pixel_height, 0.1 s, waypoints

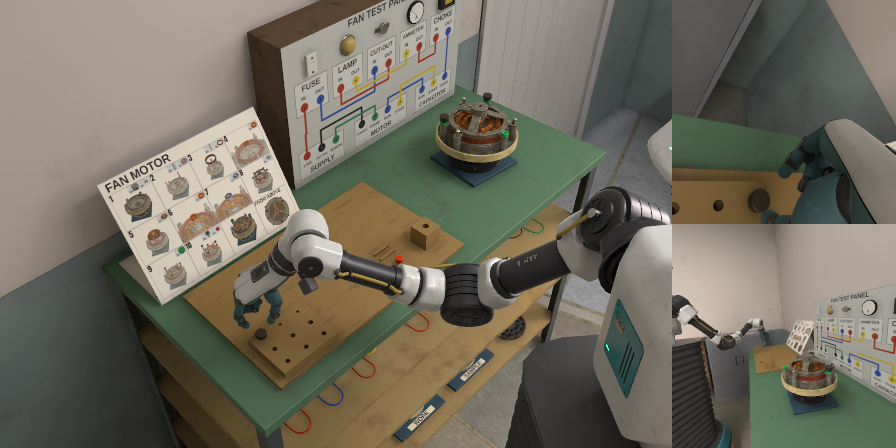R -194 1018 854, -5 100 -1, -97 -5 -23, 20, tips 15 23 124, 15 71 125, 6 44 74, -10 40 66, -22 39 60. Base. Camera 1098, -3 67 74, 100 4 0

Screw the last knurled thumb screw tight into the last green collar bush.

R260328054500500500500t500500500i500500500m500500499r500500500l500500500 B500500500
